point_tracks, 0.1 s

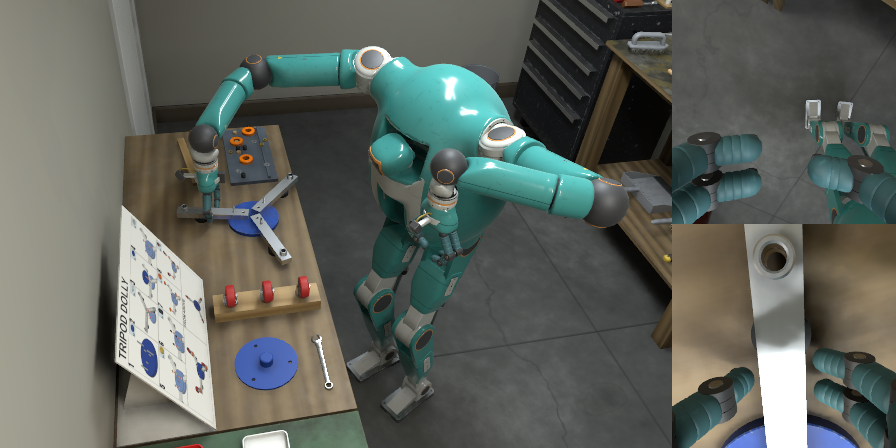R -340 -36 1776, -4 75 66, 0 -66 75, 38, tips 0 -28 145, 12 27 146, -12 27 147. L 208 65 1422, -5 75 66, -61 -54 57, 26, tips 0 23 129, 12 -21 131, -12 -21 131. Base. Camera 1187, 5 -75 -66
0: (206.4, 174.6, 1.697)
1: (208.6, 216.9, 1.754)
2: (211.7, 203.1, 1.798)
3: (0.000, -0.028, 0.145)
4: (0.012, 0.027, 0.146)
5: (-0.012, 0.027, 0.147)
10: (438.6, 210.7, 1.343)
11: (422.8, 246.6, 1.435)
12: (437.6, 258.7, 1.409)
13: (0.000, 0.023, 0.129)
14: (0.012, -0.021, 0.131)
15: (-0.012, -0.021, 0.131)
base: (0.000, 0.000, 0.000)

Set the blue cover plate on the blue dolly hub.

0: (206.3, 174.6, 1.697)
1: (208.5, 217.4, 1.751)
2: (211.7, 202.6, 1.799)
3: (0.000, -0.030, 0.145)
4: (0.012, 0.030, 0.146)
5: (-0.012, 0.030, 0.146)
10: (438.6, 210.8, 1.343)
11: (422.8, 246.7, 1.435)
12: (437.5, 258.7, 1.409)
14: (0.012, -0.020, 0.130)
15: (-0.012, -0.020, 0.130)
